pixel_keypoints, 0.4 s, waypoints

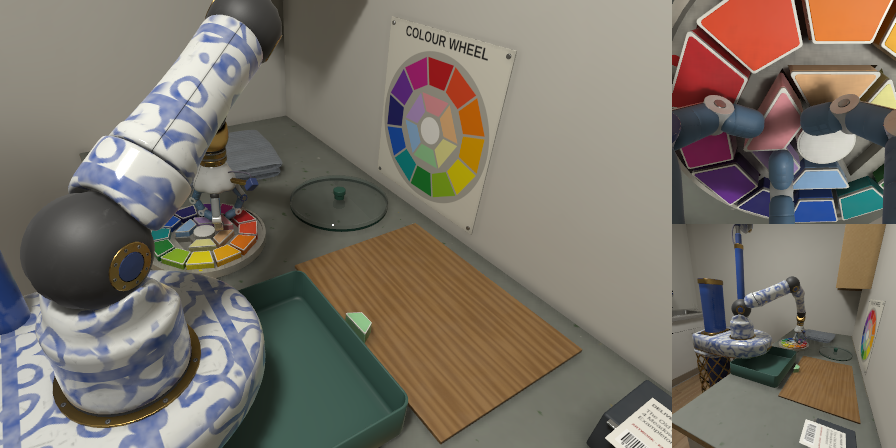R -262 -5 1016, -4 84 54, -77 32 -55, 29, tips 0 -23 132, 20 9 133, -20 9 133. Base. Camera 614, 3 -83 -56

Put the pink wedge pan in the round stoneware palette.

R379426503391494498377500506t500505498i493496497m506496497 B500500500
